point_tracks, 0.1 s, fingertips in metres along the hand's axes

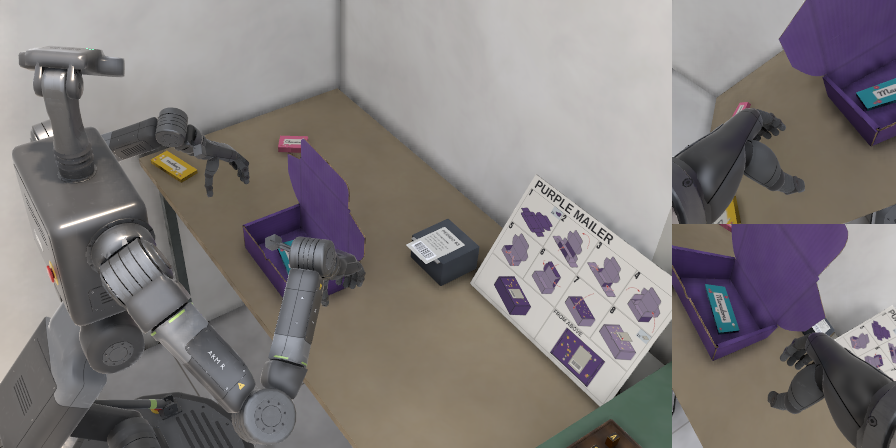R -5 140 1723, 0 75 67, 49 -58 65, 52, tips 15 13 124, 21 80 125, 4 80 125, -12 81 121, -28 82 109. L -270 -97 2033, 7 81 58, -84 37 -41, 82, tips 15 2 125, 21 -95 126, 4 -95 126, -12 -96 122, -27 -94 107. Base. Camera 2166, 0 -74 -67
0: (332.3, 248.1, 1.643)
1: (323.9, 300.3, 1.700)
2: (340.9, 278.8, 1.746)
3 thumb: (0.015, 0.013, 0.124)
4 index: (0.021, 0.080, 0.125)
5 middle: (0.004, 0.080, 0.125)
6 ring: (-0.012, 0.081, 0.121)
7 little: (-0.028, 0.082, 0.109)
10: (219.2, 142.2, 1.962)
11: (208.2, 191.2, 2.012)
12: (244.7, 176.9, 2.053)
13 thumb: (0.015, 0.002, 0.125)
14 index: (0.021, -0.095, 0.126)
15 middle: (0.004, -0.095, 0.126)
16 ring: (-0.012, -0.096, 0.122)
17 little: (-0.027, -0.094, 0.107)
base: (0.000, 0.000, 0.000)

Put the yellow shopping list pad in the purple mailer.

0: (332.0, 247.9, 1.643)
1: (323.7, 300.3, 1.699)
2: (340.7, 278.7, 1.746)
3 thumb: (0.015, 0.014, 0.124)
5 middle: (0.004, 0.081, 0.126)
10: (203.3, 134.1, 2.005)
11: (193.9, 182.9, 2.053)
12: (228.7, 167.7, 2.099)
14 index: (0.021, -0.096, 0.126)
17 little: (-0.027, -0.097, 0.106)
